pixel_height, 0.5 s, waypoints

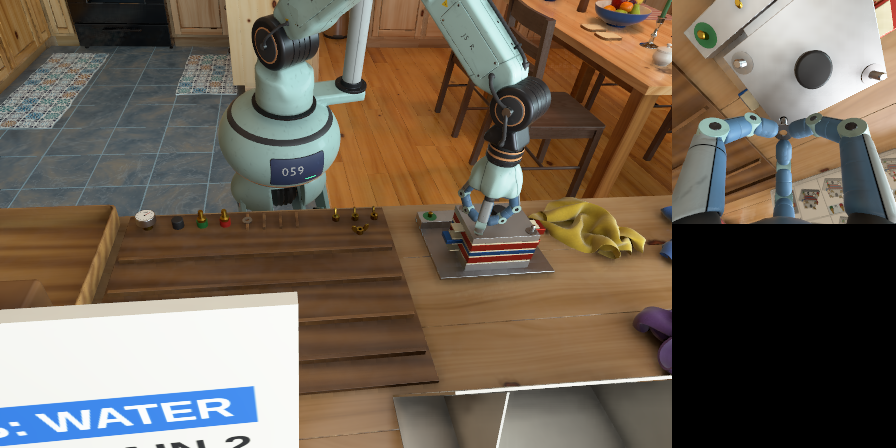R 309 559 700, 0 100 1, 59 1 -81, 15, tips 0 -16 132, 13 7 132, -15 8 132. Base. Camera 681, 3 63 77, 100 -5 0

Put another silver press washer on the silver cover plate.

R480226116500500500485t500503498i498499499m504497497 B500500500
